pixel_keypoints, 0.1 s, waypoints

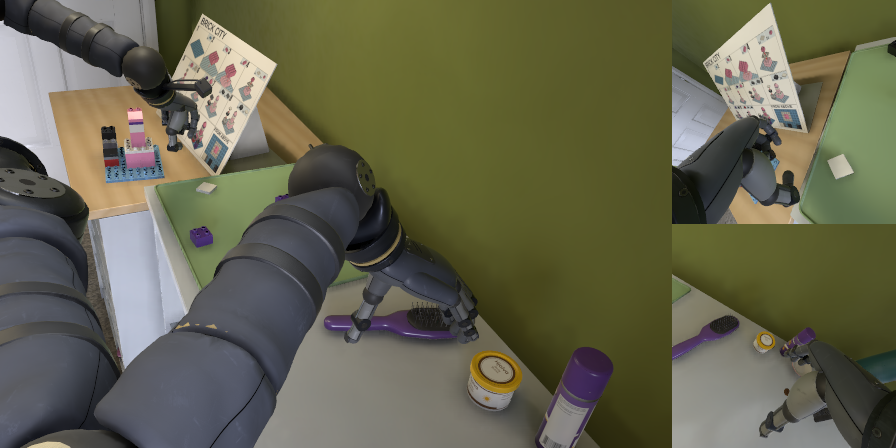R 76 112 637, -8 82 56, 96 -9 27, 96, tips 15 -12 123, 21 106 124, 4 106 125, -13 107 122, -28 104 102. L -314 -164 1198, -9 83 56, -21 53 -82, 26, tips 16 -18 107, 16 -75 107, 6 -44 74, -10 -40 66, -21 -40 59. Base. Camera 1492, 9 -83 -56

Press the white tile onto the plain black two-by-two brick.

R585520500517661500614640500 L363334492361421494371409490t500500499i500500500m500500501r500500499l499500500 B500500500
